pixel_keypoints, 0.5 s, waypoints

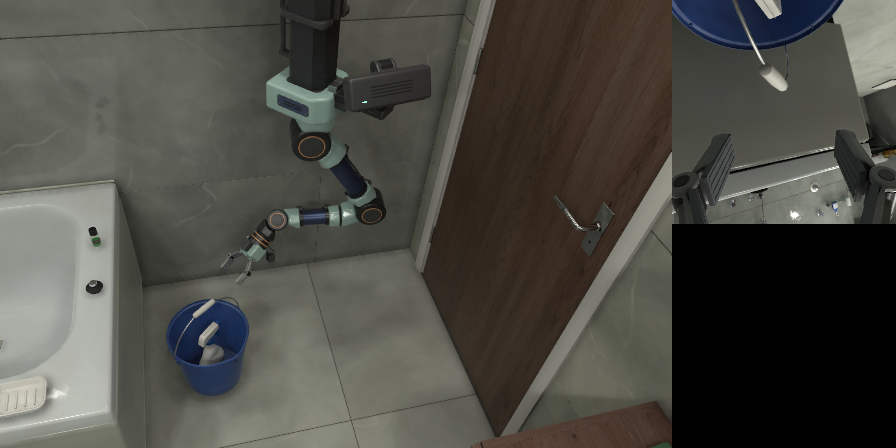R -341 165 1883, -64 77 -4, 62 49 -62, 78. Base. Camera 1957, 7 -70 -71

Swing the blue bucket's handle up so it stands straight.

done
